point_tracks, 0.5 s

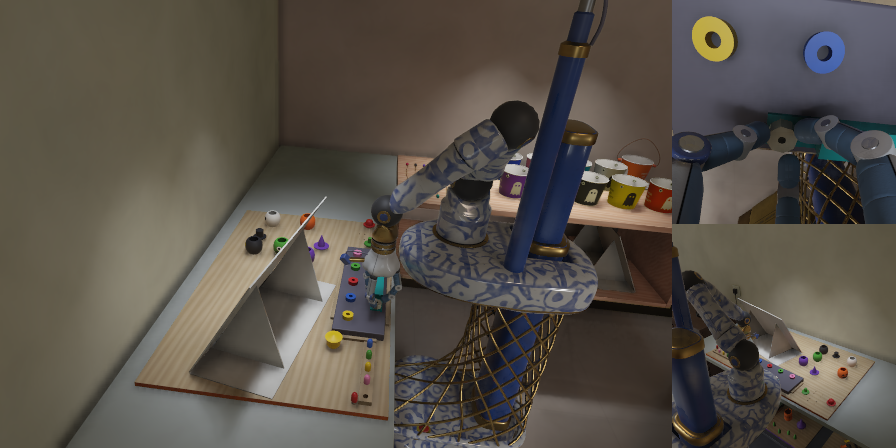R 107 191 1198, -5 88 47, 51 -38 77, 23, tips 0 -21 146, 19 7 145, -13 12 145. Base. Camera 787, 6 -88 -47
0: (380.8, 257.9, 1.141)
1: (372.7, 301.7, 1.181)
2: (380.2, 293.1, 1.214)
3: (0.000, -0.021, 0.146)
4: (0.019, 0.007, 0.145)
5: (-0.013, 0.012, 0.145)
base: (0.000, 0.000, 0.000)

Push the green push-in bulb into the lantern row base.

0: (381.0, 256.8, 1.139)
1: (371.9, 301.8, 1.175)
2: (381.3, 291.0, 1.217)
3: (0.000, -0.026, 0.147)
4: (0.022, 0.012, 0.147)
5: (-0.021, 0.013, 0.146)
